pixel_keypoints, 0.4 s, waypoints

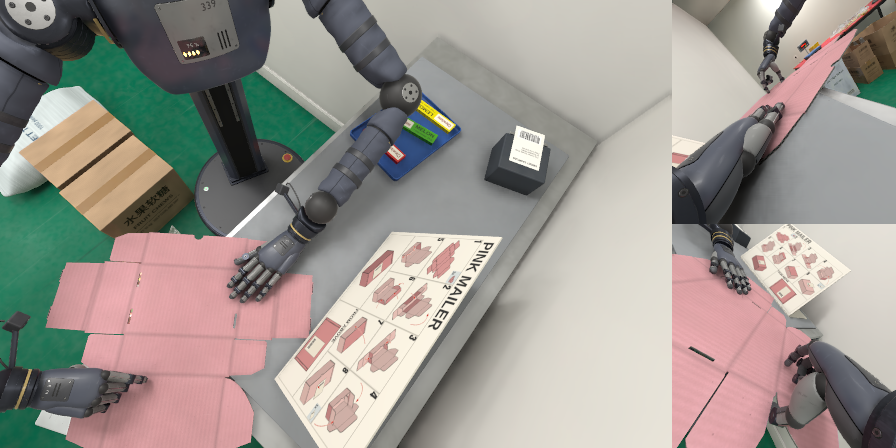R -422 304 654, 19 36 91, 98 1 -21, 41, tips 15 11 122, 14 89 124, 6 44 75, -10 41 66, -21 39 59. L -177 115 811, -36 60 72, 60 -44 67, 30, tips 56 -104 74, 27 -144 96, 5 -154 102, -18 -145 98, -40 -123 85. Camera 1617, 7 -34 -94

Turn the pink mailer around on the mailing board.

R212739468261728473285734473t500498501i501488490m500500499r500500500l500500500 L410524458410557464396571471t500500500i500501502m498505505r500500500l500500500
